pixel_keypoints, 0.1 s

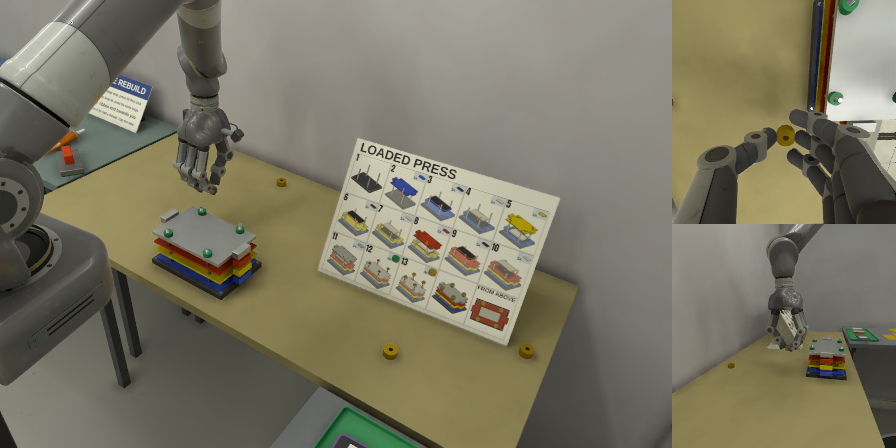R -296 -104 1260, -9 84 54, -57 40 -71, 23, tips 0 -22 176, 30 15 177, 0 24 179, -30 16 177. Base. Camera 794, 7 -81 -58

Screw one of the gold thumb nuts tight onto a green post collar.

R359359461366431457357438464t500505498i500501500m500490497r500501500 B500500500
